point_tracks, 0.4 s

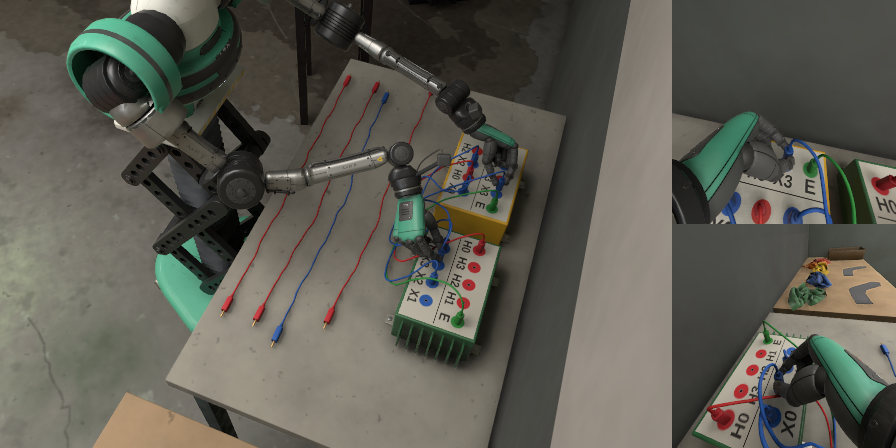R 216 60 1258, 59 66 48, -39 74 -54, 2, tips 15 34 124, 16 57 125, 7 45 63, -10 43 56, -22 42 51. L 379 -102 1377, 7 97 25, -99 9 -8, 2, tips 15 -35 124, 16 -59 125, 7 -45 64, -10 -42 57, -22 -41 52. Base. Camera 1209, 1 -58 -82
0: (407.4, 213.9, 1.201)
1: (439.0, 247.7, 1.264)
2: (435.9, 255.8, 1.252)
3: (0.015, 0.034, 0.124)
4: (0.016, 0.057, 0.125)
5: (0.007, 0.045, 0.063)
6: (-0.010, 0.043, 0.056)
7: (-0.022, 0.042, 0.051)
10: (499.7, 126.4, 1.347)
11: (495.1, 179.3, 1.376)
12: (504.4, 178.5, 1.377)
13: (0.015, -0.035, 0.124)
14: (0.016, -0.059, 0.125)
15: (0.007, -0.045, 0.064)
16: (-0.010, -0.042, 0.057)
17: (-0.022, -0.041, 0.052)
base: (0.000, 0.000, 0.000)

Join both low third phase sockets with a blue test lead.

0: (406.5, 217.5, 1.211)
1: (437.8, 251.2, 1.273)
2: (435.0, 258.5, 1.263)
3: (0.016, 0.047, 0.119)
4: (0.018, 0.044, 0.121)
6: (-0.010, 0.042, 0.056)
10: (498.1, 130.3, 1.356)
11: (493.9, 182.7, 1.386)
12: (502.5, 182.0, 1.387)
13: (0.016, -0.041, 0.122)
14: (0.016, -0.053, 0.123)
15: (0.007, -0.044, 0.065)
17: (-0.021, -0.041, 0.053)
